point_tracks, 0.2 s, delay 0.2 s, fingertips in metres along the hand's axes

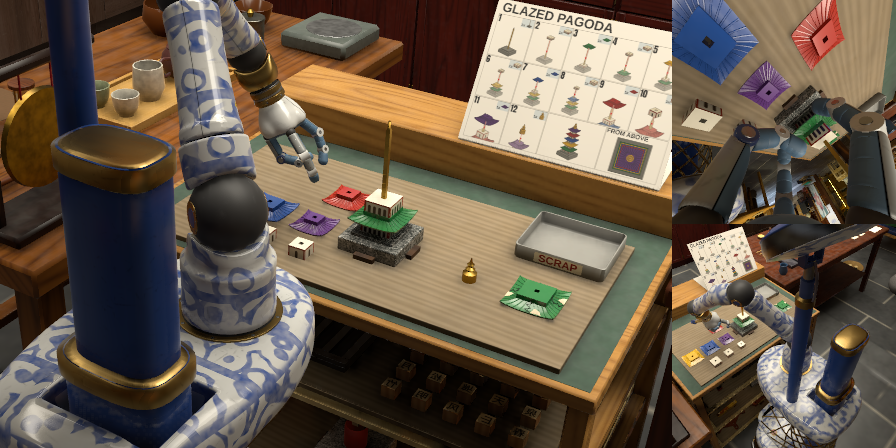R -54 -101 1882, 43 83 36, 88 -30 -36, 52, tips 0 15 116, 37 21 147, -37 22 147. Base. Camera 1777, 4 -87 -50
0: (277.4, 113.4, 1.839)
1: (289.4, 175.1, 1.895)
2: (322.8, 163.1, 1.869)
3 thumb: (0.000, 0.015, 0.116)
4 index: (0.037, 0.021, 0.147)
5 middle: (-0.037, 0.022, 0.147)
base: (0.000, 0.000, 0.000)

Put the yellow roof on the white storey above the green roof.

0: (240.2, 121.5, 1.850)
1: (252.8, 179.6, 1.918)
2: (285.2, 160.6, 1.920)
3 thumb: (0.000, 0.015, 0.117)
4 index: (0.038, 0.021, 0.147)
